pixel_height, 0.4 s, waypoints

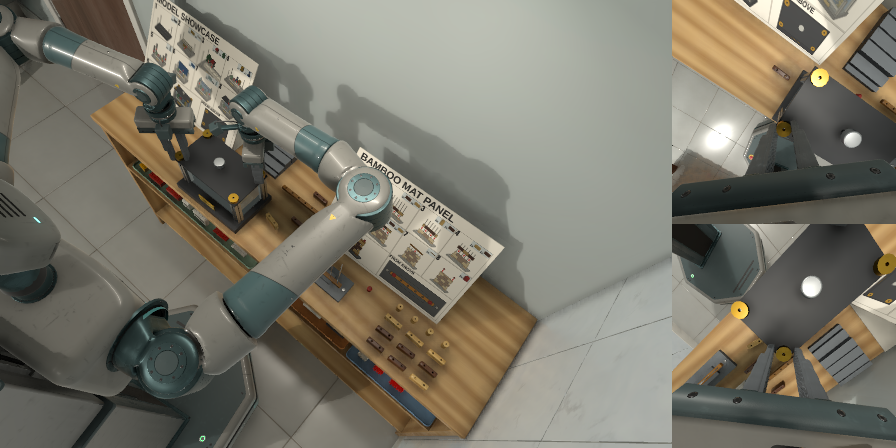R -120 991 638, 1 100 0, 1 0 100, 34. L -338 992 684, 0 100 0, 100 0 5, 24. Base. Camera 1141, 8 89 44, 100 -9 0

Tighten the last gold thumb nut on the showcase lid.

R259172149499380500500 L179154149500620500494 B500500500
